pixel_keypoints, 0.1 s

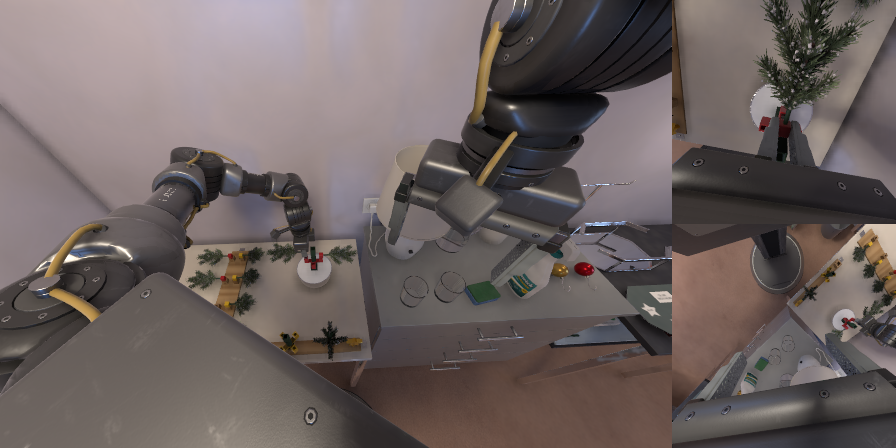R 129 34 266, 0 67 74, -88 -35 32, 110. L -119 103 844, 0 67 74, -6 -74 67, 15. Base. Camera 869, 0 -67 -74

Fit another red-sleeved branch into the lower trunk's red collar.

R660410500 L465510504468537499468544508 B500500500
